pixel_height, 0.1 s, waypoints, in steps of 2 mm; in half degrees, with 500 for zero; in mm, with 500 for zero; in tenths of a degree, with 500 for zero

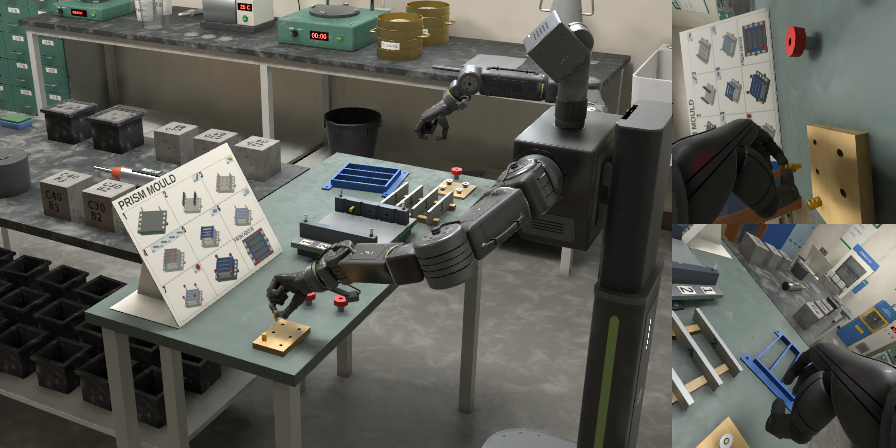R 259 859 2470, 0 100 0, -97 0 24, 11, tips 14 23 91, 14 56 91, 6 37 63, -8 34 56, -18 32 50. L -138 966 1692, -61 69 -37, 53 1 -85, 0, tips 14 -29 90, 15 -46 92, 6 -37 55, -8 -34 50, -18 -33 45. Base. Camera 1815, 0 41 91, 100 1 0

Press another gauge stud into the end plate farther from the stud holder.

R431140478500500500501t501500500i500499501m500500499r500500500l500500500 L287284441518493482500t501495498i501505497m500499498r500499498l500499499 B500499500
